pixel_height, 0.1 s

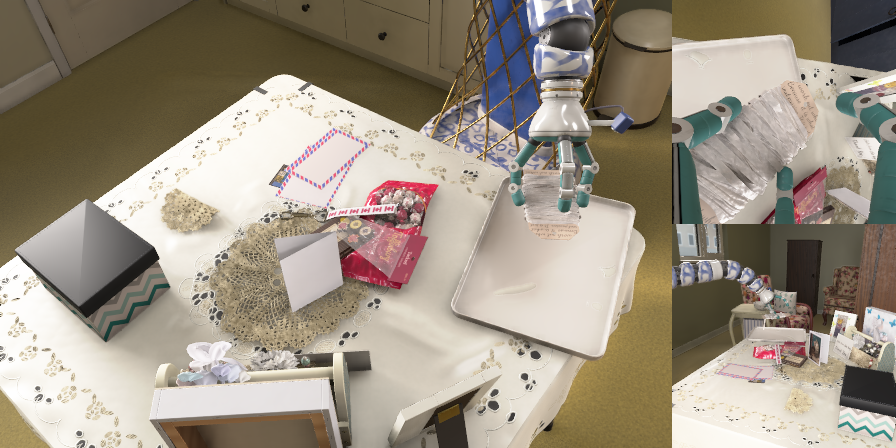R 276 714 675, -8 75 -65, -90 -33 -28, 95, tips 0 -51 148, 51 30 147, -48 29 147. Camera 870, -7 74 67, 100 9 0

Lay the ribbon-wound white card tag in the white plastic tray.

R554201149500500500485t500504500i500500500m504495500
